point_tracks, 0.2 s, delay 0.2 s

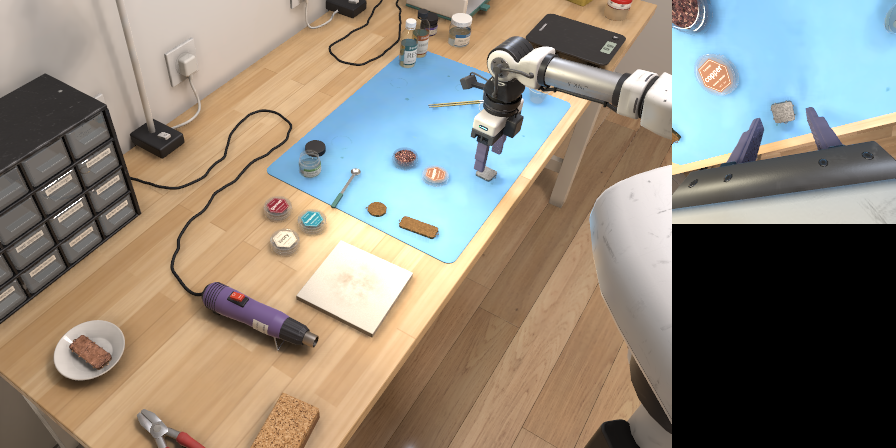R 309 -137 1277, 0 68 73, 63 -57 53, 60. Camera 886, 0 -68 -73
0: (498.9, 106.6, 1.189)
1: (477.7, 165.6, 1.255)
2: (497.6, 145.4, 1.298)

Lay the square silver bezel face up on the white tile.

0: (497.4, 117.0, 1.203)
1: (476.3, 174.6, 1.269)
2: (496.5, 154.5, 1.311)
